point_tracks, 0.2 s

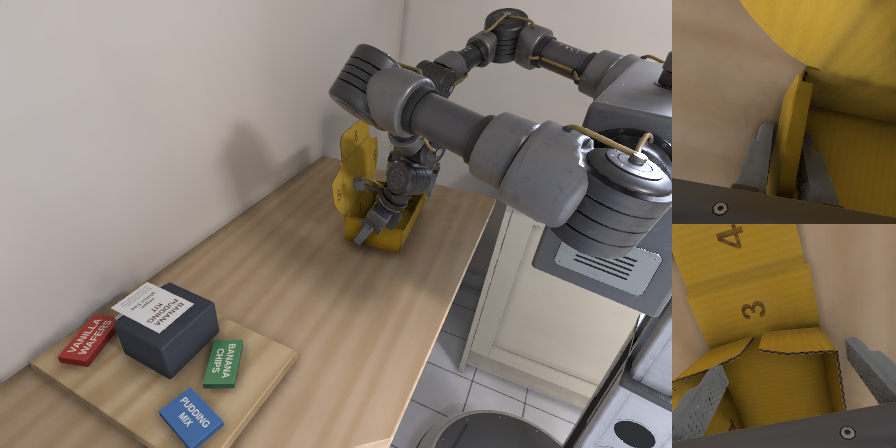R 200 -104 1142, -8 82 57, 91 29 -29, 106. L 64 30 1032, -45 62 65, 40 -51 76, 20. Base. Camera 1517, 3 -83 -55
0: (416.3, 144.5, 1.074)
1: (386.3, 179.0, 1.161)
2: (430.4, 191.2, 1.124)
10: (386.3, 203.8, 0.955)
11: (363.6, 230.9, 1.048)
12: (357.8, 239.5, 1.017)
base: (0.000, 0.000, 0.000)

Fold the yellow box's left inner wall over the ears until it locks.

0: (415.4, 144.5, 1.076)
1: (385.6, 179.1, 1.163)
2: (429.6, 191.1, 1.126)
10: (387.4, 212.5, 0.965)
11: (361.6, 236.5, 1.057)
12: (355.8, 245.1, 1.026)
